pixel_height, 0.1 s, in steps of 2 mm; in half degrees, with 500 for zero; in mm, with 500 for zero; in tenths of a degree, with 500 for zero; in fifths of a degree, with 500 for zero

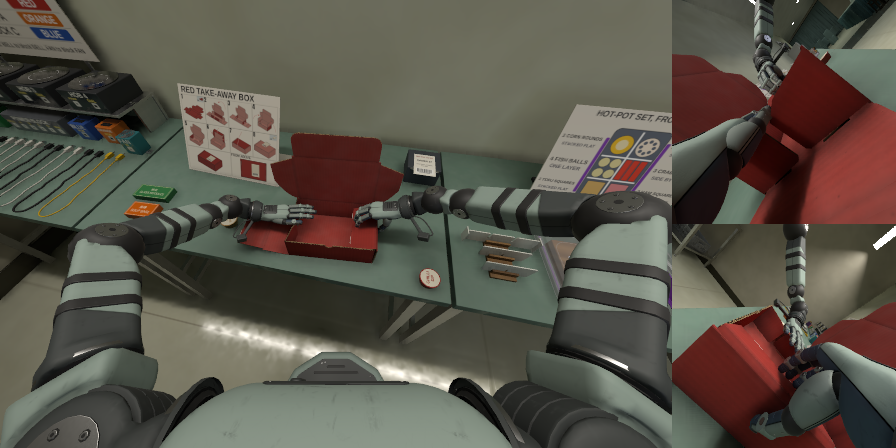R 96 548 387, -35 93 5, -92 -36 13, 56, tips 12 5 105, 17 72 106, 3 74 105, -11 71 102. L -136 602 426, 48 88 6, -87 48 -9, 23, tips 39 -89 62, 22 -120 81, 4 -129 85, -15 -122 82. Base. Head 0 54. Camera 1432, 0 81 59, 100 0 0

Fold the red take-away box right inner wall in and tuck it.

R367227439498500489492t501505500i500496500m500498500r500497500 L294227412498500501501t502501501i500500500m500500501r499502503 B500500500
